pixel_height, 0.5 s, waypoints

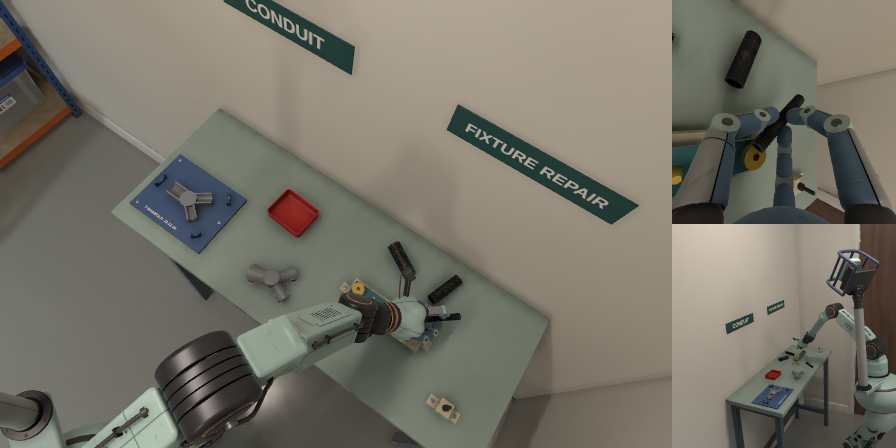R 275 985 228, 80 59 14, 45 -41 -80, 13, tips 0 -15 146, 10 6 144, -14 9 146. Base. Camera 1079, 4 91 42, 100 -5 0

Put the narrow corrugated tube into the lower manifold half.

R389284099500459501487t500506498i496498498m506494497
